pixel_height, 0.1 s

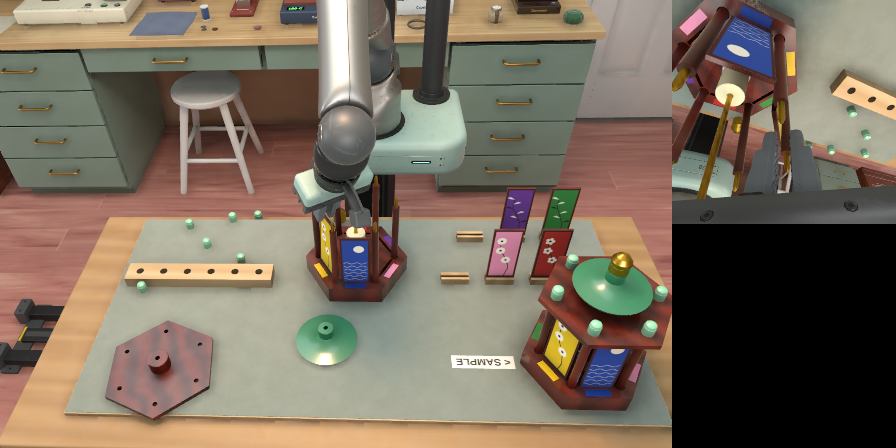R -46 635 725, -19 91 37, -88 1 -47, 10. Camera 820, -3 67 74, 100 4 0

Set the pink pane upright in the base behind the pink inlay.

R328198214500495500501
